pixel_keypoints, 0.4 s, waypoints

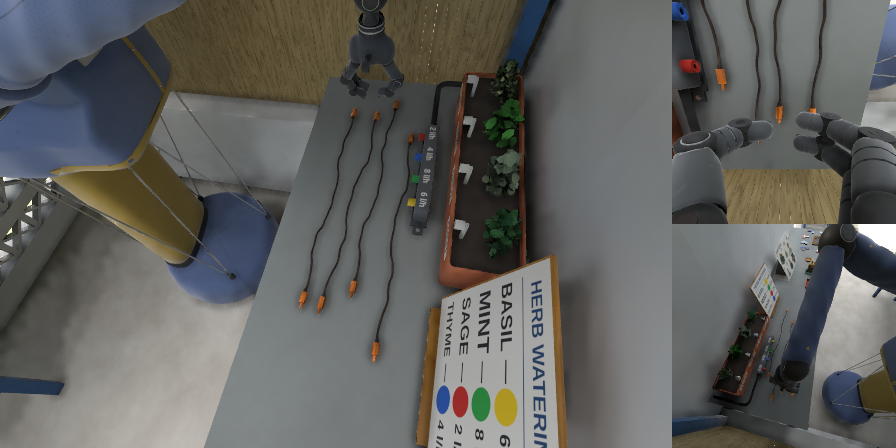R 99 -356 953, 10 47 88, -95 -21 22, 25, tips 0 -24 159, 15 23 160, -15 23 160. Base. Camera 785, -10 -47 -88

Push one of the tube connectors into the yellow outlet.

R538279563545332556530329555t500500500i500500500m500500500 B500500500
